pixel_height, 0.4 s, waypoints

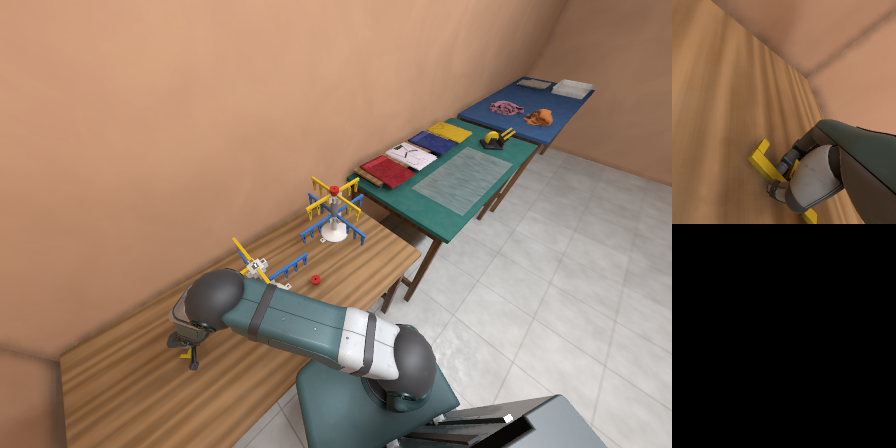R -504 867 222, 0 99 15, -100 0 2, 1, tips 16 35 123, 17 59 124, 6 43 66. Base. Head -20 48. Camera 881, 0 74 68, 100 0 0

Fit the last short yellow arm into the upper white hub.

R186336061499502495499t500502500i499497500m500501498 B500500500 E501500
